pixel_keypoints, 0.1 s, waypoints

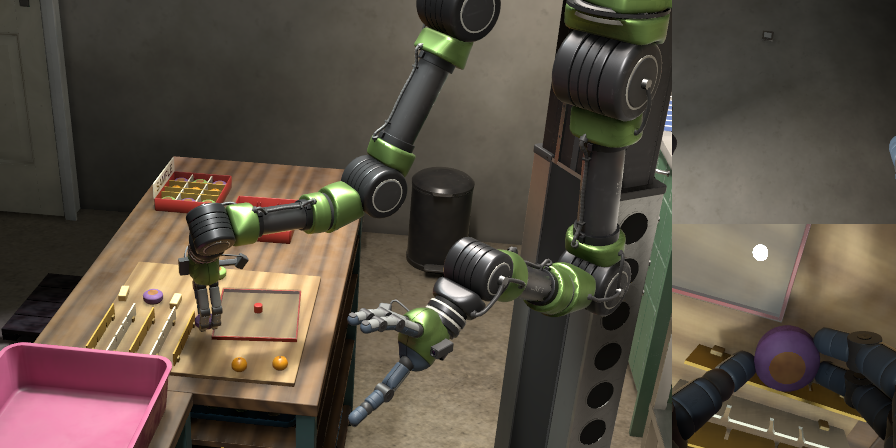R -254 179 1758, -3 90 44, 36 42 -83, 34, tips 0 -25 145, 12 26 146, -12 26 147. L 33 188 1167, -74 28 -61, -4 89 45, 126, tips 0 75 145, 12 -74 147, -12 -74 147. Base. Camera 1023, 3 -89 -45

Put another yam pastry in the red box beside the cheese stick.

R375520538375591533380606540t500502499i500498499m500497499 L587666500522782500526643501i500500500m500500500 B500500500
